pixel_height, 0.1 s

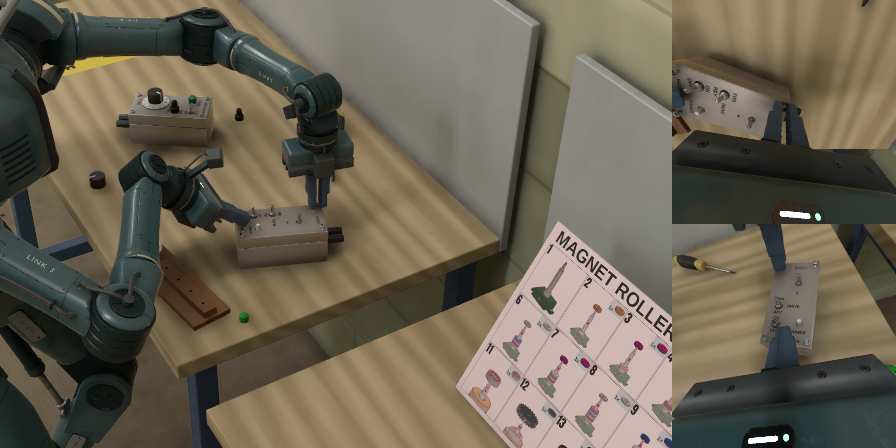R -135 1165 1458, 67 66 34, 46 0 -89, 0. L -9 1165 1510, 0 100 0, 95 0 30, 8. Base. Camera 1247, 1 63 78, 100 -2 0

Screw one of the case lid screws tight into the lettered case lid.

R240221073499500502501 L317200080500555500498 B500500500
